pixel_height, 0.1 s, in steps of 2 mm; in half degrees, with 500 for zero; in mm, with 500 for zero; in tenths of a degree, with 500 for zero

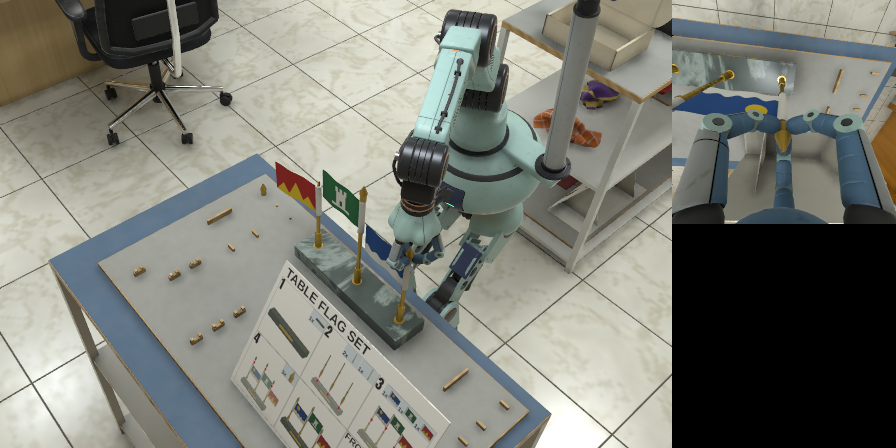R 166 1050 880, 1 100 -1, 28 -1 -96, 9, tips 0 -13 132, 10 6 132, -11 6 132. Base. Camera 2137, 2 73 68, 100 -2 0

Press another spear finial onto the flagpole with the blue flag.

R408261542500496500491t500506496i493495494m507496495
